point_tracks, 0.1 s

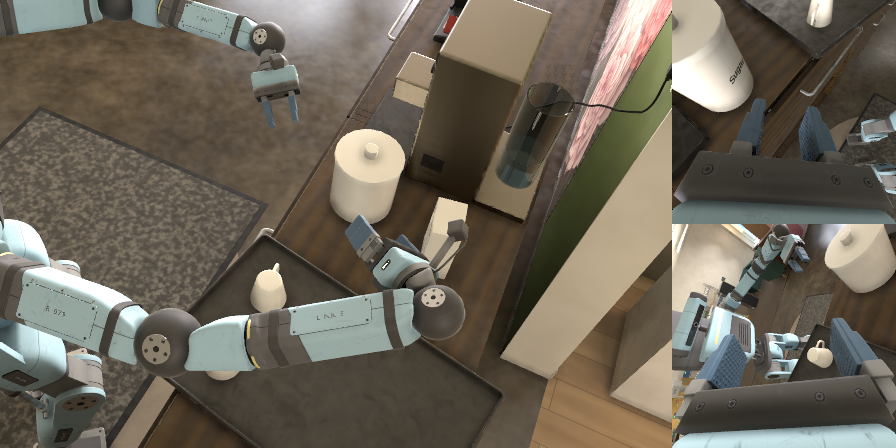R 67 23 1095, -43 -58 69, 68 30 67, 94. L -114 -225 1485, 19 98 -7, -98 19 3, 40. Camera 1225, 10 -58 -81
0: (416.8, 286.9, 1.012)
1: (354.0, 226.8, 1.057)
2: (400.1, 247.5, 1.133)
10: (271.3, 63.2, 1.493)
11: (268.0, 120.3, 1.486)
12: (295.4, 114.7, 1.484)

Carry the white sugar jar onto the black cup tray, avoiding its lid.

0: (414.6, 275.6, 1.023)
1: (346.7, 227.5, 1.077)
2: (397.9, 243.7, 1.148)
10: (274.8, 65.7, 1.503)
11: (274.4, 121.9, 1.490)
12: (301.6, 115.3, 1.492)
